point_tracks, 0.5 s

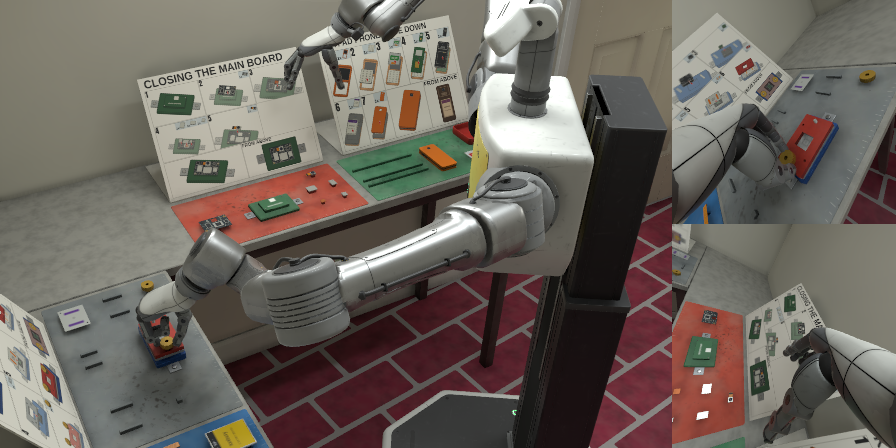R -49 -337 1946, -1 82 58, -100 -6 7, 104, tips 9 -10 133, 25 112 135, 7 113 135, -11 113 131. L -314 215 1497, 0 82 57, 100 -2 4, 9, tips 16 -33 134, 16 -69 135, 7 -47 72, -11 -44 63. Base. Camera 1096, 1 -81 -58
0: (314.3, 36.3, 1.877)
1: (340.1, 84.8, 1.942)
2: (289.1, 82.3, 1.951)
3: (0.009, -0.010, 0.133)
4: (0.025, 0.112, 0.135)
5: (0.007, 0.113, 0.135)
6: (-0.011, 0.113, 0.131)
10: (157.8, 288.6, 1.429)
11: (173.5, 338.5, 1.498)
12: (157.9, 338.9, 1.497)
13: (0.016, -0.033, 0.134)
14: (0.016, -0.069, 0.135)
15: (0.007, -0.047, 0.072)
16: (-0.011, -0.044, 0.063)
base: (0.000, 0.000, 0.000)

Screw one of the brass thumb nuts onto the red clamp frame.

0: (314.0, 36.4, 1.877)
1: (339.9, 84.8, 1.942)
2: (289.0, 82.4, 1.951)
10: (157.9, 289.0, 1.427)
11: (173.1, 339.2, 1.496)
12: (158.0, 338.2, 1.498)
13: (0.016, -0.032, 0.134)
15: (0.007, -0.047, 0.071)
16: (-0.011, -0.045, 0.062)
